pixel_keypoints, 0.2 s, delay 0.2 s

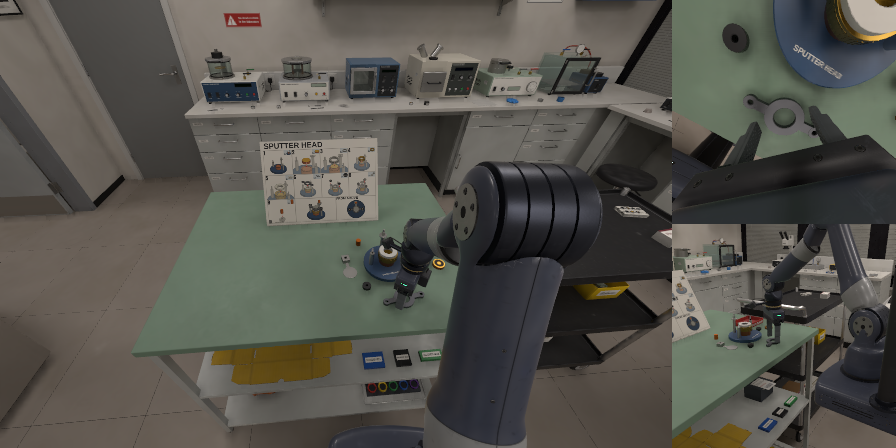R 191 194 734, 0 76 65, 52 -55 65, 71. Base. Head 3 40. Camera 649, 0 -76 -65

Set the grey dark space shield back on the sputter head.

R575564510563620520571593500 B500500500
